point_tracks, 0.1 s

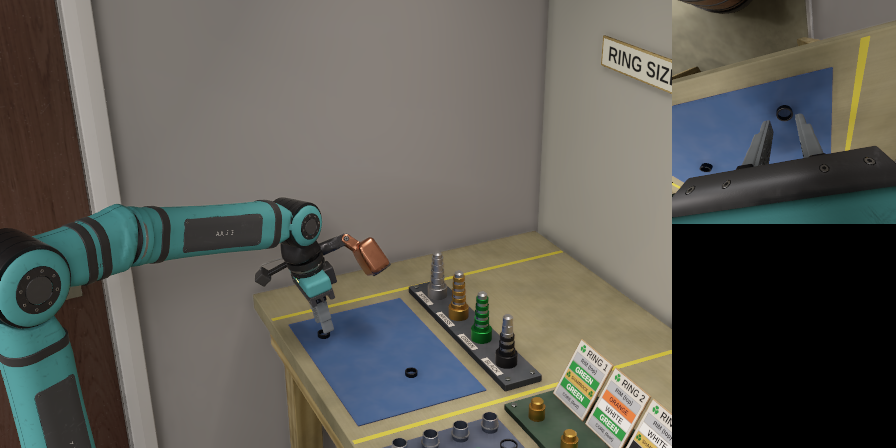R -24 186 1870, 24 84 48, -36 -38 85, 32. Camera 999, -4 -90 -43
0: (306.6, 268.4, 1.812)
1: (327.3, 326.2, 1.847)
2: (317.6, 313.5, 1.892)

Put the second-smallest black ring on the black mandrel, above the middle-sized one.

0: (305.4, 268.6, 1.813)
1: (325.8, 326.2, 1.849)
2: (316.2, 313.4, 1.894)
